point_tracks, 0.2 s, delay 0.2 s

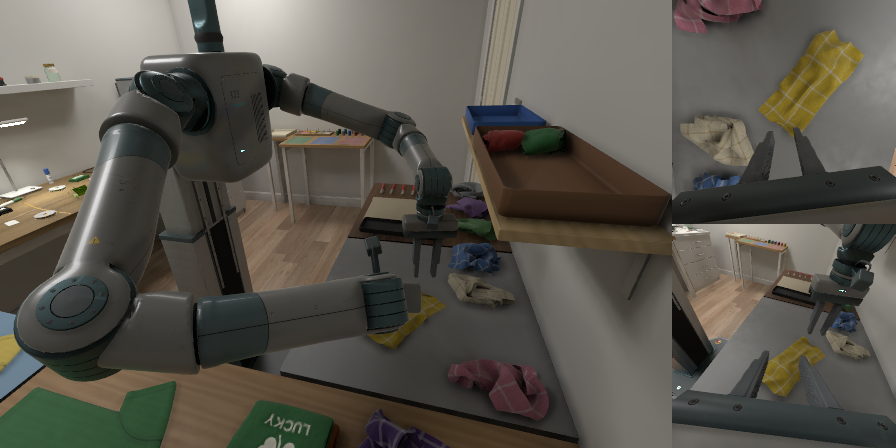R 102 146 689, 17 15 97, 99 0 -17, 55. L 242 130 873, 5 88 47, -100 2 7, 35. Camera 1377, -5 -89 -46
0: (380.9, 294.4, 0.572)
1: (365.0, 290.2, 0.695)
2: (400.0, 291.3, 0.683)
10: (427.2, 232.3, 0.817)
11: (413.2, 270.7, 0.875)
12: (433.8, 270.4, 0.871)

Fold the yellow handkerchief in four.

0: (367.3, 302.2, 0.559)
1: (357.7, 289.0, 0.684)
2: (393.0, 292.9, 0.666)
10: (433.9, 238.3, 0.799)
11: (419.5, 277.2, 0.856)
12: (440.5, 276.5, 0.854)
